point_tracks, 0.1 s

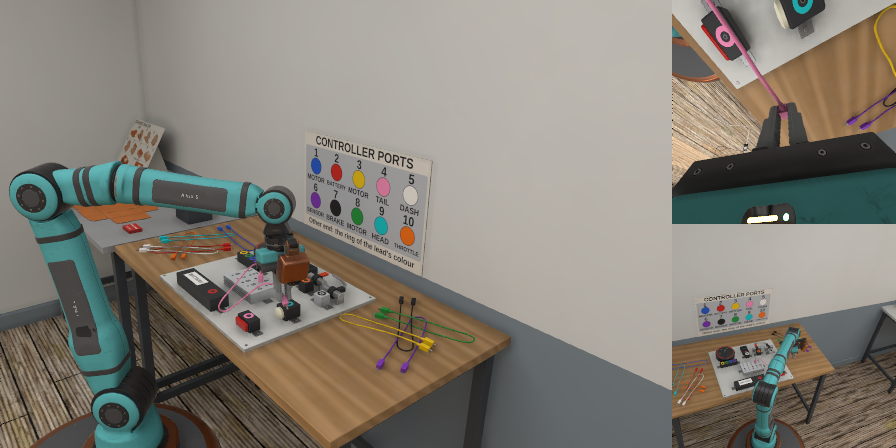R -128 174 1262, 5 98 21, 90 -14 41, 12. Base. Camera 725, 3 -94 -33
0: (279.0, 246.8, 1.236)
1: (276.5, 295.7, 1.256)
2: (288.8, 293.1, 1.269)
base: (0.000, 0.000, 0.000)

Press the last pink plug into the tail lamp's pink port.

0: (270.6, 225.7, 1.198)
1: (266.6, 269.1, 1.254)
2: (274.9, 268.4, 1.258)
